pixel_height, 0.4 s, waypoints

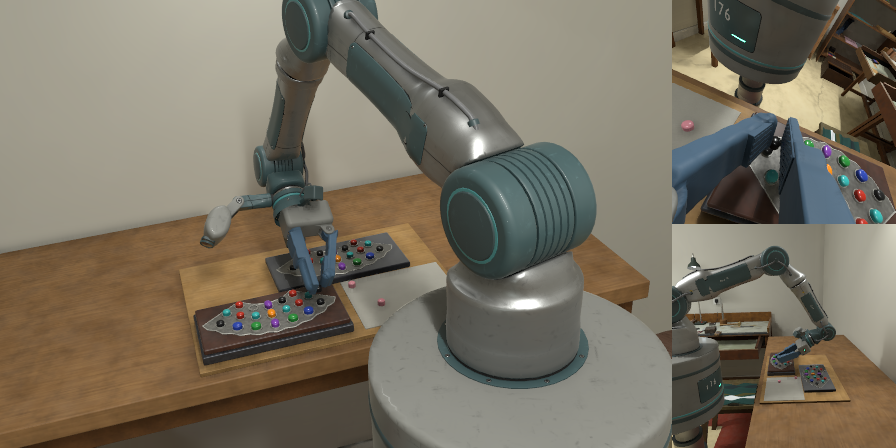R -84 675 1077, 25 49 -83, -93 -12 -35, 10. Base. Camera 755, -4 47 88, 100 8 0

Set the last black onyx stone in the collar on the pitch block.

R252290074501445499496 B500500500
